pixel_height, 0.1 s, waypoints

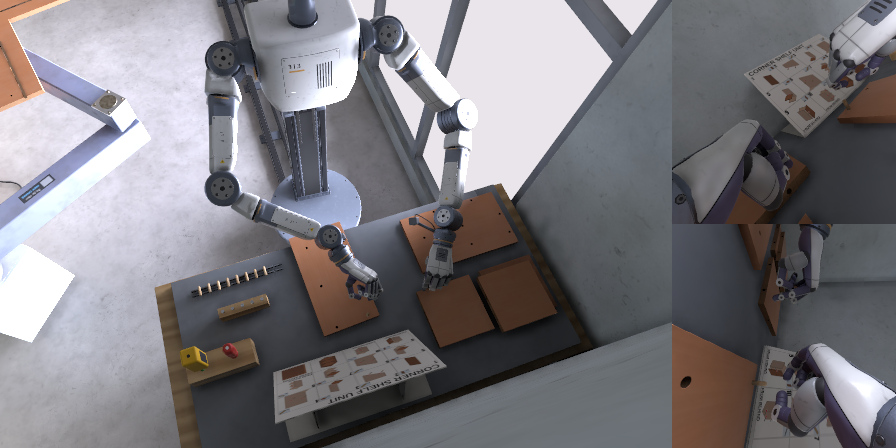R 85 1314 369, 1 61 -79, 98 -18 -12, 8, tips 17 31 107, 18 63 108, 6 44 74, -10 40 66, -22 39 59. L 276 1346 423, -19 83 -52, 14 55 83, 0, tips 21 -44 81, 18 -47 124, 6 -43 74, -10 -40 66, -22 -39 60. Base. Camera 1412, 0 90 43, 100 0 0

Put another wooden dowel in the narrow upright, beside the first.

R337291099506557438500t500500500i500500500m500500499r500500500l500500500 L409292066499501500500t501499500i499500500m500500500r500500500l501500500 B500500499
